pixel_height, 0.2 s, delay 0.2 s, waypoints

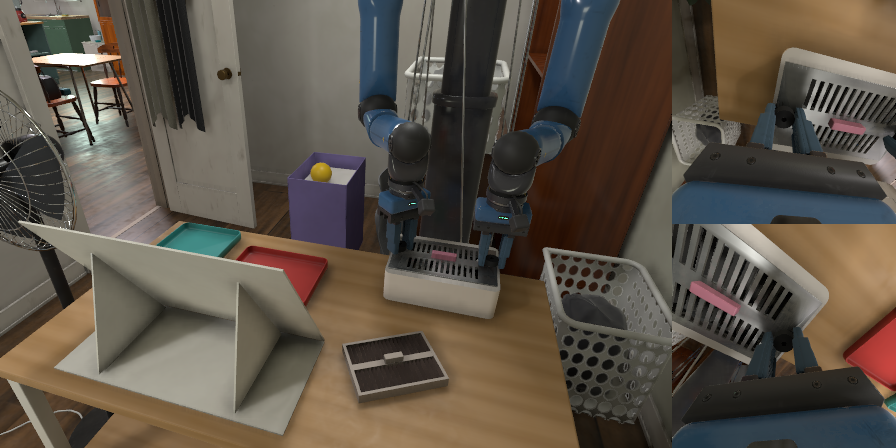R 136 472 747, 0 100 0, -89 0 -46, 27. L 312 472 693, 0 100 0, -97 0 26, 27. Base. Camera 562, 0 49 87, 100 0 0

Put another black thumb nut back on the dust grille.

R399243090500504500507 L491258090500503500507 B500500500
